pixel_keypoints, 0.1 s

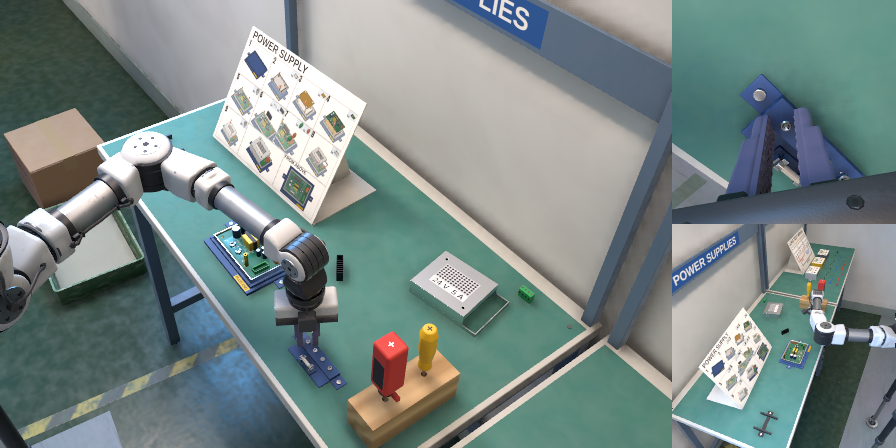R -54 216 1312, 0 72 70, 100 -6 7, 17. Base. Camera 1094, 0 -72 -70

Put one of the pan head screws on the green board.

R469608500465669500476668499
